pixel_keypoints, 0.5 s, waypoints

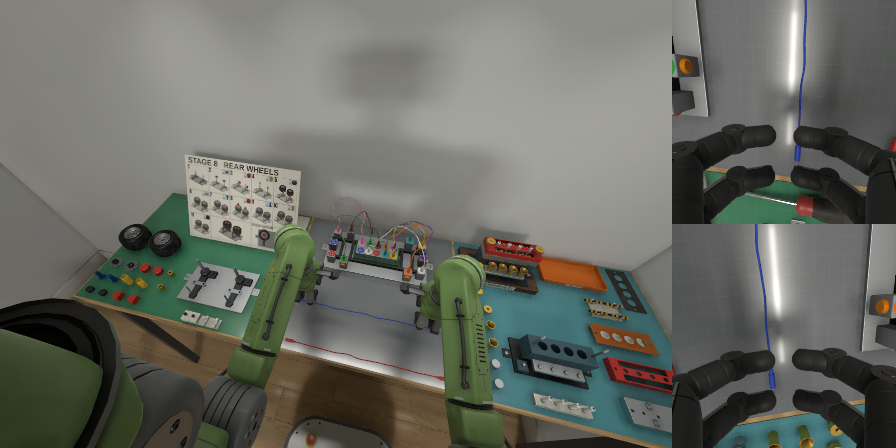R 242 243 725, 0 55 84, 27 -81 53, 12, tips 18 -14 130, 18 14 131, -18 14 130, -18 -14 130. L -71 185 770, 8 55 83, -22 82 -53, 12, tips 18 14 131, 18 -14 130, -18 -15 130, -18 14 131. Base. Camera 1635, 0 -67 -75

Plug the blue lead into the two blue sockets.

R596632565585655558585643551i500500500m500501500r500500500 L469591568472622557475603561t500499500i500499500m500500500r500501499 B500500500
